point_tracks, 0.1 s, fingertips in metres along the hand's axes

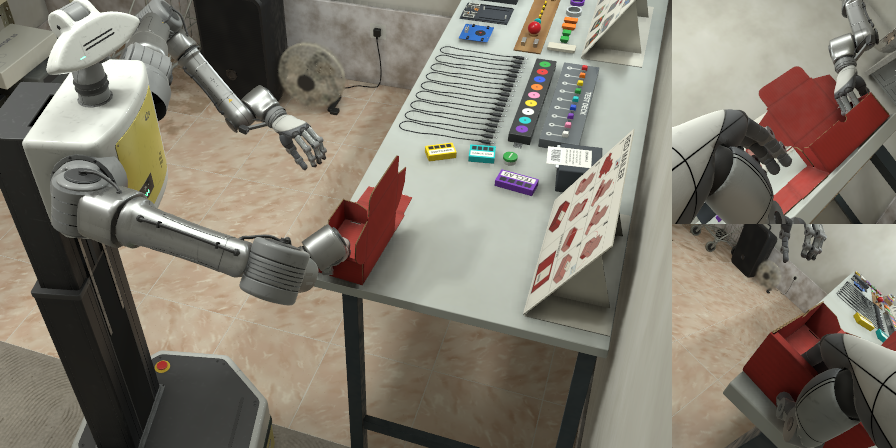R -10 122 1955, 4 73 68, 17 -68 72, 3, tips 21 60 122, 26 82 138, 6 77 136, -12 72 132. L -73 -163 2190, 48 87 15, -50 12 86, 55, tips 13 -15 134, 25 -86 135, 6 -87 135, -11 -88 131. Base. Camera 2240, -4 -74 -67
0: (328.2, 238.1, 1.874)
1: (329.8, 277.8, 1.947)
2: (331.4, 270.8, 1.964)
3 thumb: (0.021, 0.060, 0.122)
4 index: (0.026, 0.082, 0.138)
5 middle: (0.006, 0.077, 0.136)
6 ring: (-0.012, 0.072, 0.132)
10: (285.9, 122.4, 2.172)
11: (301.2, 164.7, 2.223)
12: (314.3, 159.5, 2.158)
13 thumb: (0.013, -0.015, 0.134)
14 index: (0.025, -0.086, 0.135)
15 middle: (0.006, -0.087, 0.135)
16 ring: (-0.011, -0.088, 0.131)
base: (0.000, 0.000, 0.000)

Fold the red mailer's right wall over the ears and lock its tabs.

0: (328.1, 237.7, 1.874)
1: (329.9, 277.2, 1.947)
2: (331.4, 271.2, 1.962)
3 thumb: (0.022, 0.062, 0.120)
5 middle: (0.006, 0.075, 0.135)
10: (285.9, 122.4, 2.172)
11: (301.2, 164.7, 2.222)
12: (314.3, 159.5, 2.158)
14 index: (0.026, -0.086, 0.135)
15 middle: (0.006, -0.087, 0.134)
16 ring: (-0.011, -0.087, 0.131)
